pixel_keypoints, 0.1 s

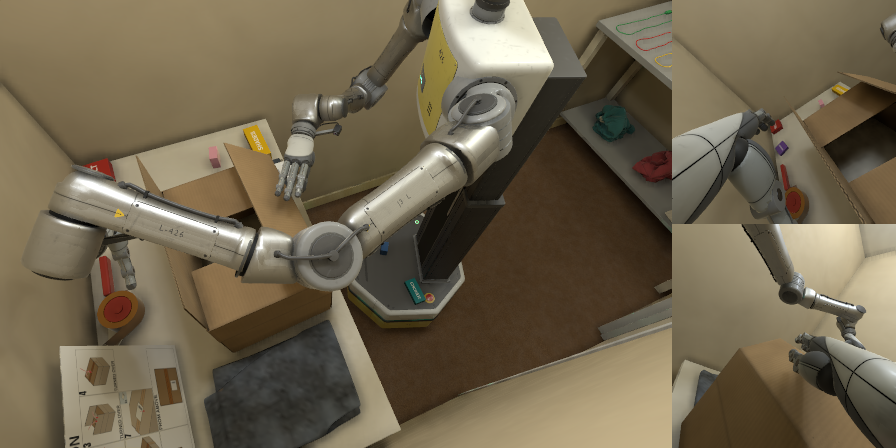R -94 -79 984, -12 94 33, -10 32 -94, 38, tips 30 104 101, 29 155 105, 5 162 114, -19 153 109. L -393 40 722, -2 49 87, 47 77 -42, 104, tips 6 39 114, 25 -142 112, 6 -142 112, -11 -143 108. Base. Camera 1886, 2 -49 -87

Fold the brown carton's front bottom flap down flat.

R462386495461448506456460500t500500500i500500500m500504495r500504495 L260481500t500501499m500501501r500500500 B500500500
